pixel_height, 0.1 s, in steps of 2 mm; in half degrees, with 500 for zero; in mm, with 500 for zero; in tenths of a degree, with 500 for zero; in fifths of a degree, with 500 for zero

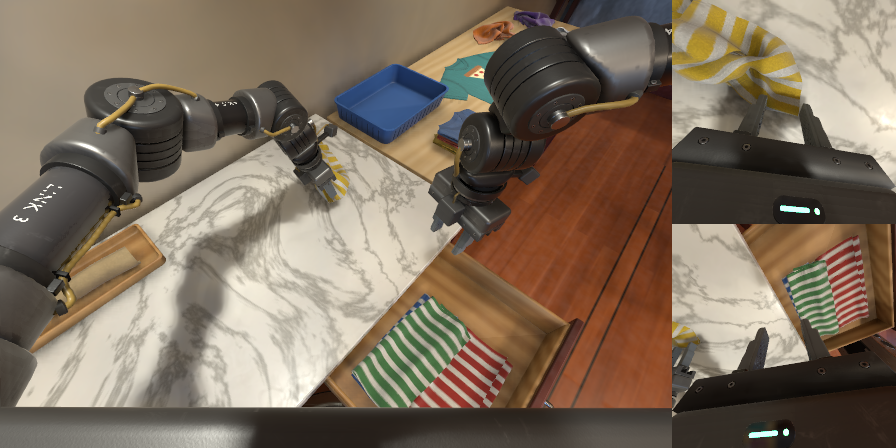R 198 452 297, 0 100 0, 50 0 -87, 46. L -26 598 549, 28 94 19, 57 0 -82, 47. Base. Head 0 54. Camera 1464, 0 81 58, 100 0 0

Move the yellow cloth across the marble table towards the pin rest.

R447235506 L327188425500500500500 B500500500 E501500
